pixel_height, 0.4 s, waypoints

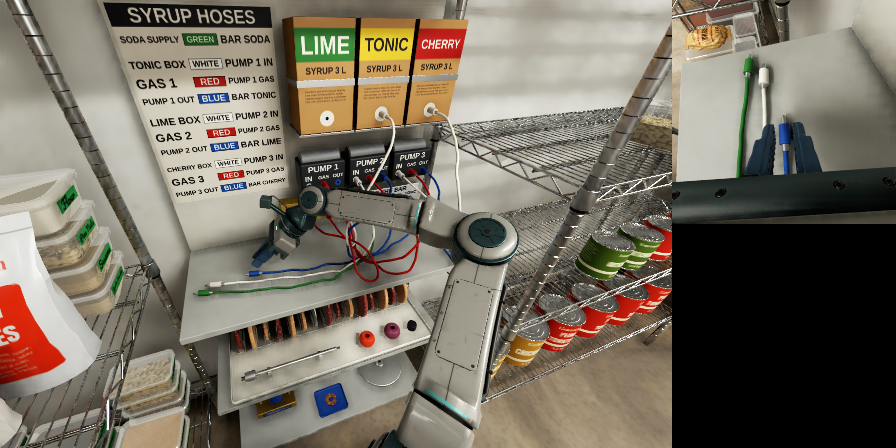R -200 477 545, -70 71 -11, -16 -1 99, 18. Base. Head -23 34. Camera 531, 0 56 83, 100 0 0

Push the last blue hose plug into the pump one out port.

R258270015500501500500 B500500500
